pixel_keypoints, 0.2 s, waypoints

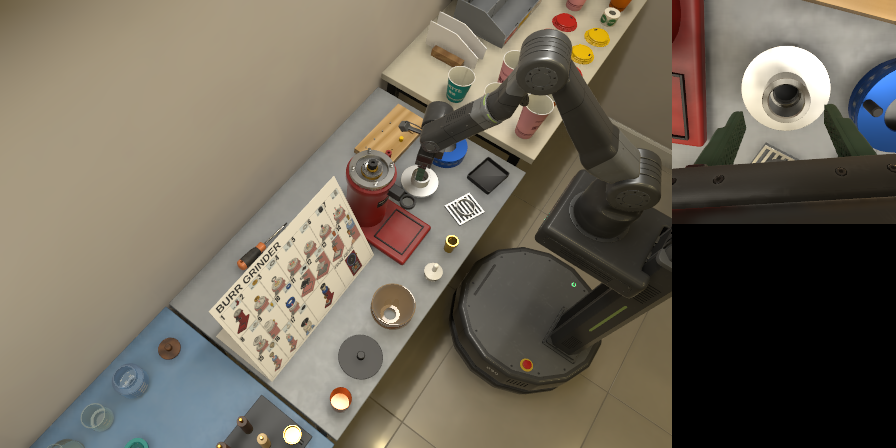R 267 -176 1625, -3 47 88, 37 -81 45, 76. Base. Camera 1450, 3 -47 -88

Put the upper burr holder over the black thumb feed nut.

R592384514580437513589401513 B500500500
